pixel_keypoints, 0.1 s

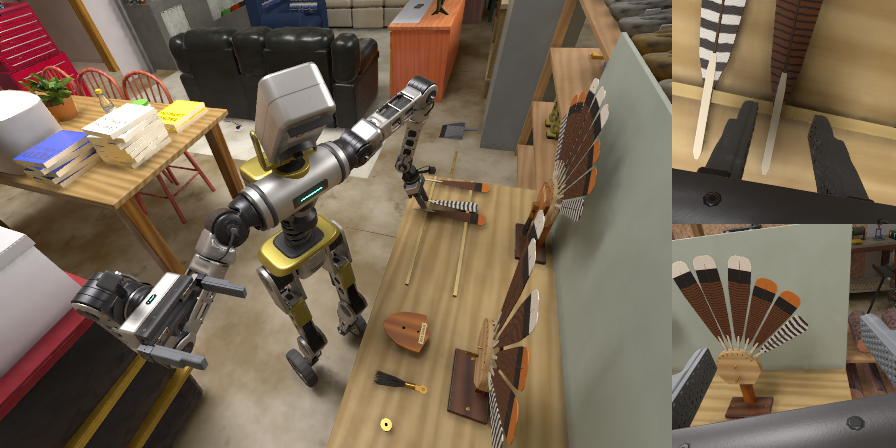R -172 147 483, 97 15 -19, -24 63 -74, 110. L 373 -92 1377, 51 70 49, -36 69 -62, 40. Base. Camera 1015, -10 -70 -71

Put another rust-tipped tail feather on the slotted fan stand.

L575435503585471507588462498 B500500500
